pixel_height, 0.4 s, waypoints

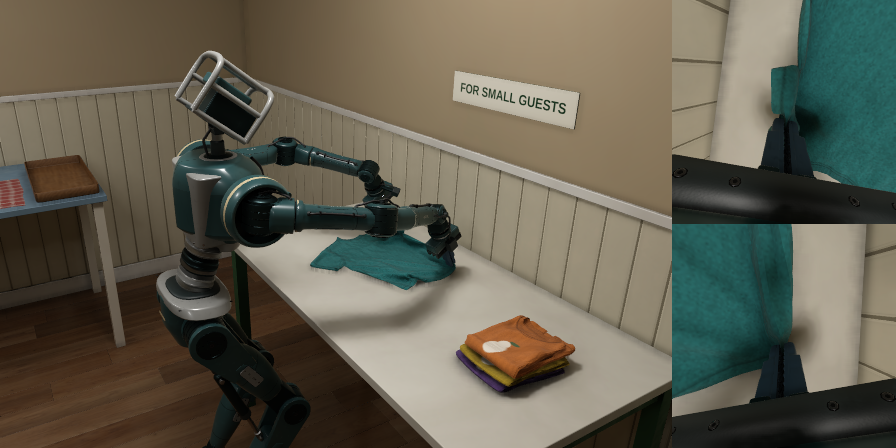R 368 831 1703, 35 89 28, 71 -45 54, 3. L 183 768 1933, 36 89 29, -71 46 -53, 3. Base. Camera 874, 0 38 92, 100 0 0

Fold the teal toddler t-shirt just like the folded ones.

R448261041493499508497 L377224087490500512497 B500500500
